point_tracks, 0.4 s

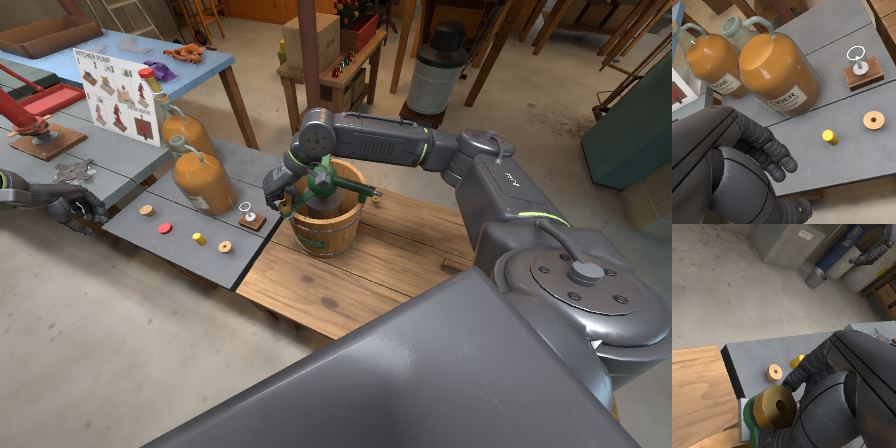R -124 -42 537, 0 56 83, -98 17 -12, 16, tips 9 19 104, 12 56 105, 6 38 58, -9 35 52, -18 34 47. L -491 0 454, 3 73 68, 1 68 -73, 23, tips 13 -21 105, 18 -56 106, 4 -57 106, -11 -57 103, -23 -59 92. Base. Camera 691, 0 -56 -83
0: (271.5, 167.1, 0.438)
1: (290.8, 204.4, 0.539)
2: (275.7, 206.8, 0.535)
3: (0.009, 0.019, 0.104)
4: (0.012, 0.056, 0.105)
5: (0.006, 0.038, 0.058)
6: (-0.009, 0.035, 0.052)
7: (-0.018, 0.034, 0.047)
10: (37.9, 170.0, 0.373)
11: (84.3, 230.2, 0.439)
12: (100.8, 215.9, 0.470)
13: (0.013, -0.021, 0.105)
14: (0.018, -0.056, 0.106)
15: (0.004, -0.057, 0.106)
16: (-0.011, -0.057, 0.103)
17: (-0.023, -0.059, 0.092)
base: (0.000, 0.000, 0.000)

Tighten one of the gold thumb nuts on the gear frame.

0: (271.7, 167.2, 0.437)
1: (291.6, 204.5, 0.538)
2: (274.9, 207.1, 0.533)
3: (0.000, 0.017, 0.104)
4: (0.024, 0.058, 0.105)
5: (0.005, 0.038, 0.057)
10: (37.6, 170.1, 0.372)
11: (84.0, 230.4, 0.438)
12: (100.6, 216.1, 0.469)
13: (0.013, -0.022, 0.105)
15: (0.003, -0.057, 0.106)
16: (-0.011, -0.058, 0.103)
17: (-0.024, -0.058, 0.092)
